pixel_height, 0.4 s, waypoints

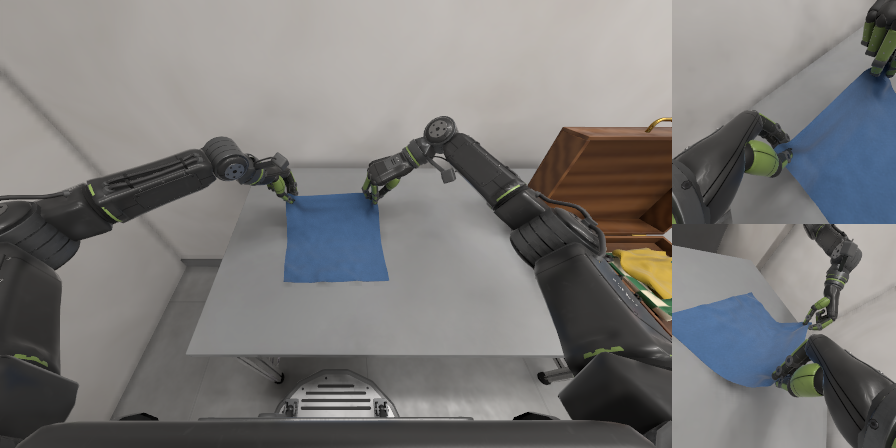R 108 428 469, -18 98 12, -96 -15 -23, 0, tips 12 41 125, 24 45 124, 5 51 126, -10 43 56, -22 42 51. L -127 429 464, 23 97 -6, -23 0 -97, 0, tips 17 -45 122, 23 -57 125, 6 -53 124, -10 -43 56, -22 -42 51. Base. Head 0 49. Camera 530, 0 75 66, 100 0 0

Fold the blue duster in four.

R371197079504505501500t506530487i495491496m500485492r500500500l500500500 L291198078500500500500t501483492i498511496m500507496r500500500l501500500 B500500500
